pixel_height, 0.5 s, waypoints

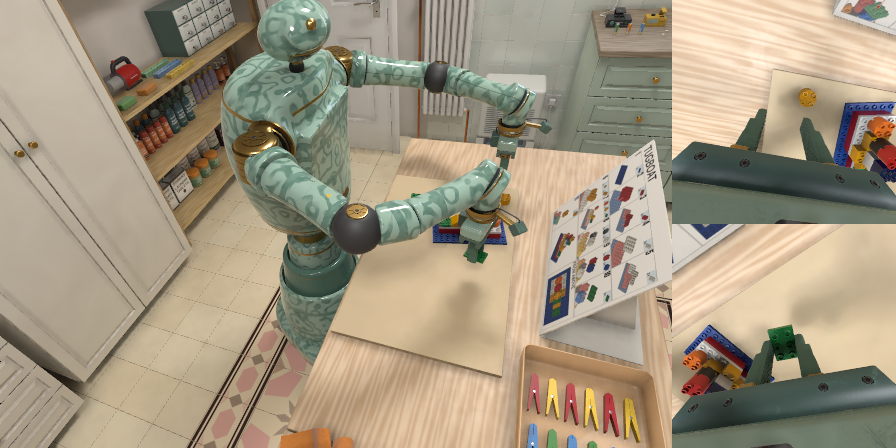R 239 730 642, 1 100 0, -60 0 -80, 30. L 395 732 953, 0 100 -1, -40 0 -92, 48. Base. Camera 834, -9 68 73, 99 13 0

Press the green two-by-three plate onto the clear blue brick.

R470210130500462500470 L503168097500502500500 B500500500
